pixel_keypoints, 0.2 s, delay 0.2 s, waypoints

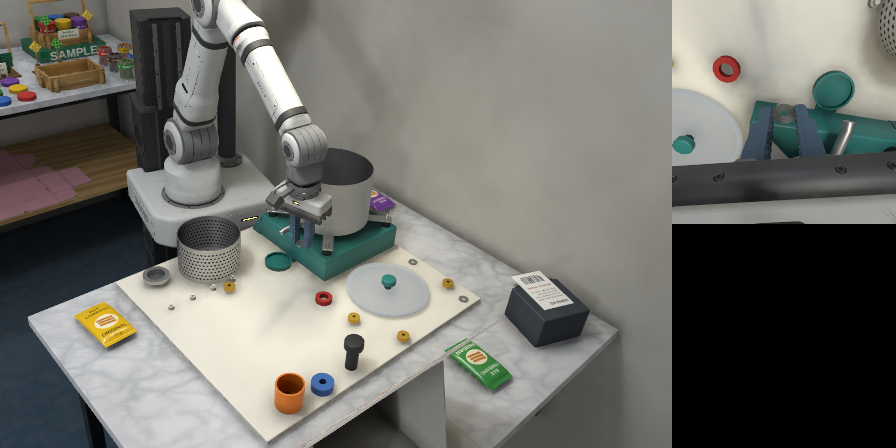R -71 32 1309, -6 80 60, -85 -35 39, 21. Base. Camera 872, 9 -83 -55

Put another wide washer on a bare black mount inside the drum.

R488437509492510513477504507
